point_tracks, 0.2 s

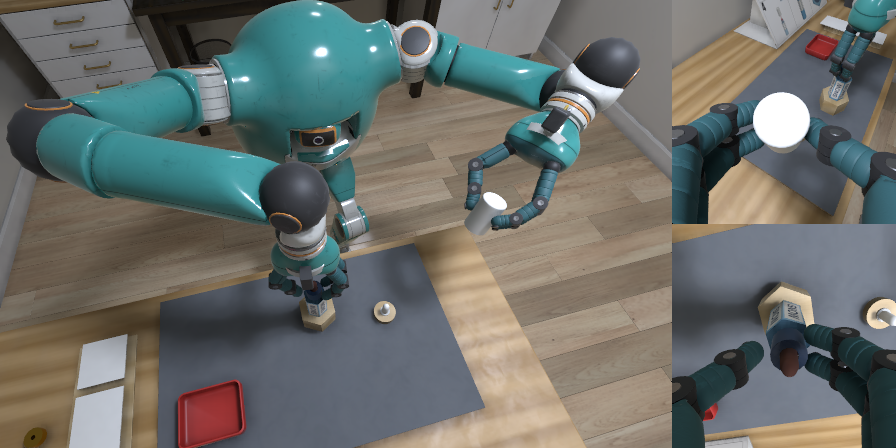R -39 102 558, 2 55 83, 99 -10 4, 29, tips 0 -23 145, 12 22 147, -12 22 146. L 208 -19 486, -61 79 11, -70 -59 40, 25, tips 0 21 145, 12 -21 147, -12 -21 146. Base. Camera 1496, -1 -55 -84
0: (303.7, 250.4, 0.458)
1: (295.2, 289.0, 0.557)
2: (325.8, 285.8, 0.559)
3: (0.000, -0.023, 0.145)
4: (0.012, 0.022, 0.147)
5: (-0.012, 0.022, 0.146)
10: (544.4, 138.2, 0.474)
11: (472.3, 199.7, 0.495)
12: (500.6, 218.4, 0.477)
13: (0.000, 0.021, 0.145)
14: (0.012, -0.021, 0.147)
15: (-0.012, -0.021, 0.146)
base: (0.000, 0.000, 0.000)

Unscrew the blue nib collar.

0: (303.3, 250.4, 0.457)
1: (294.9, 288.8, 0.556)
2: (325.6, 286.0, 0.558)
3: (0.000, -0.024, 0.145)
10: (544.3, 138.3, 0.474)
11: (476.7, 202.8, 0.492)
12: (495.6, 215.4, 0.480)
13: (0.000, -0.003, 0.134)
14: (0.012, -0.001, 0.139)
15: (-0.012, -0.001, 0.139)
